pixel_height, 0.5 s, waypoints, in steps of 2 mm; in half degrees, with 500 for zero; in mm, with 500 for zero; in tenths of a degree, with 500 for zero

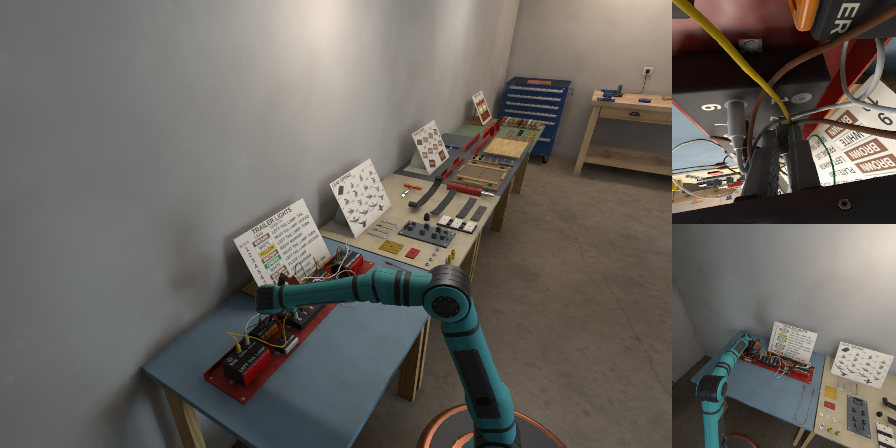R -177 971 1113, 21 69 69, -96 0 29, 11. Base. Camera 1859, -1 49 87, 100 1 0

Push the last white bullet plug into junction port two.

R289291473500500500489 B500500500
